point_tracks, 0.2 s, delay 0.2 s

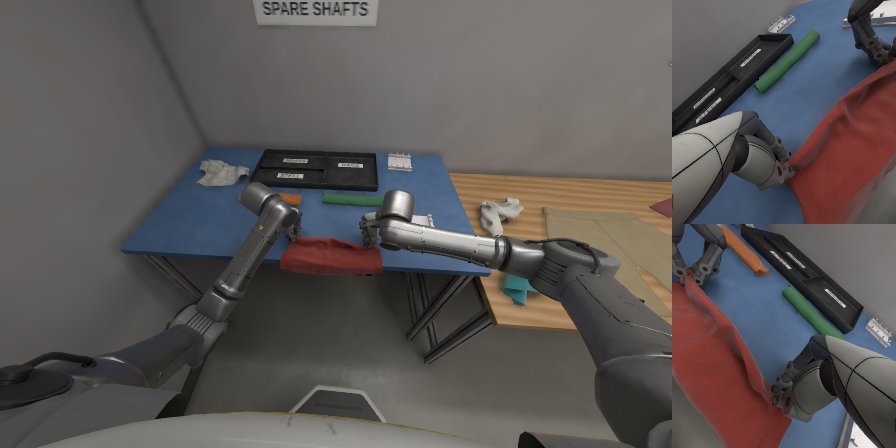R 109 64 757, -1 81 59, -23 -58 78, 0, tips 17 39 133, 25 50 134, 6 51 135, -11 52 131. L -144 47 773, -2 80 59, -36 55 -76, 0, tips 17 -43 134, 26 -54 136, 6 -53 136, -11 -51 131. Base. Head 5 48. Camera 629, 0 -67 -75
0: (371.1, 212.4, 0.686)
1: (368.3, 243.9, 0.750)
2: (366.3, 240.1, 0.765)
3: (0.017, 0.039, 0.133)
4: (0.025, 0.050, 0.134)
5: (0.006, 0.051, 0.135)
6: (-0.011, 0.052, 0.131)
10: (289.9, 207.3, 0.702)
11: (291.8, 238.4, 0.765)
12: (294.7, 235.0, 0.781)
13: (0.017, -0.043, 0.134)
14: (0.026, -0.054, 0.136)
15: (0.006, -0.053, 0.136)
16: (-0.011, -0.051, 0.131)
base: (0.000, 0.000, 0.000)
head: (0.087, 0.838)

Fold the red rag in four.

0: (371.1, 212.4, 0.686)
1: (369.9, 247.0, 0.737)
2: (364.8, 237.2, 0.778)
3: (0.014, 0.025, 0.134)
4: (0.025, 0.077, 0.135)
5: (0.007, 0.072, 0.134)
6: (-0.011, 0.071, 0.132)
10: (289.9, 207.1, 0.702)
11: (289.5, 241.0, 0.754)
12: (296.9, 232.2, 0.793)
13: (0.015, -0.024, 0.134)
14: (0.025, -0.077, 0.135)
15: (0.006, -0.073, 0.134)
16: (-0.011, -0.070, 0.131)
